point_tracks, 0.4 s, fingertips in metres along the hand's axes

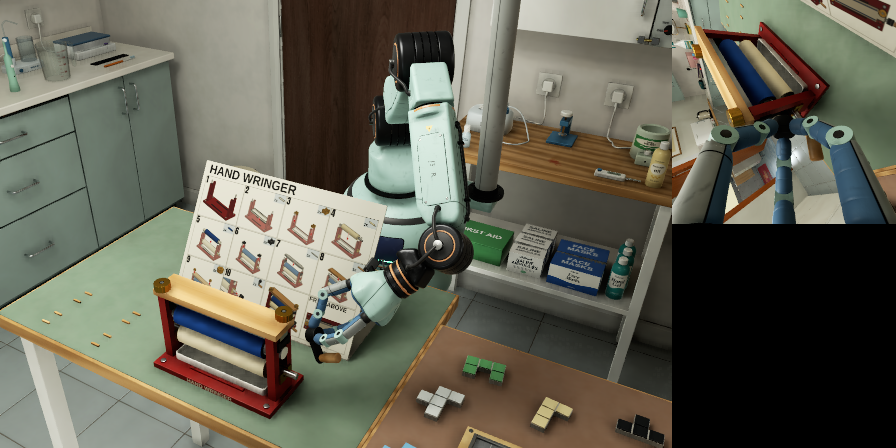R -24 180 1054, -79 56 27, 55 83 -9, 16, tips 0 -16 145, 14 7 146, -13 8 146. Base. Camera 816, 1 -87 -50
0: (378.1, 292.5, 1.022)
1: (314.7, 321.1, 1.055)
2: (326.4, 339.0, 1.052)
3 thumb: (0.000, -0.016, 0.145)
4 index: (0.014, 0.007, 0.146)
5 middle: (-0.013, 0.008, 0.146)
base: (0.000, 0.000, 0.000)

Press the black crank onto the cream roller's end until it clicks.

0: (380.9, 346.7, 1.021)
1: (311.5, 360.6, 1.048)
2: (316.2, 371.2, 1.053)
3 thumb: (0.000, 0.003, 0.135)
4 index: (-0.007, -0.008, 0.131)
5 middle: (0.009, -0.008, 0.129)
